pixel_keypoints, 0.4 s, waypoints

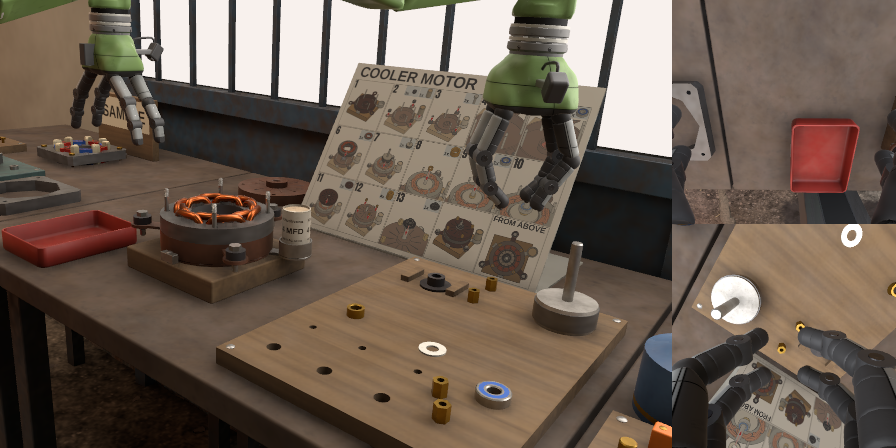R 199 -35 700, -6 95 30, -100 -5 -2, 23, tips 19 -20 146, 18 19 147, -18 19 147, -18 -19 147. L -348 -146 997, -6 95 31, 77 24 -59, 126, tips 19 87 139, 18 -86 139, -18 -86 139, -18 86 139. Base. Camera 307, 6 -95 -30

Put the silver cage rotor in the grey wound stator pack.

R692292513693456511660452511t500500501i500500500m500501500r500500500 L281250510310375510260355507t500501499i500500499m500500500r500500500 B572538430
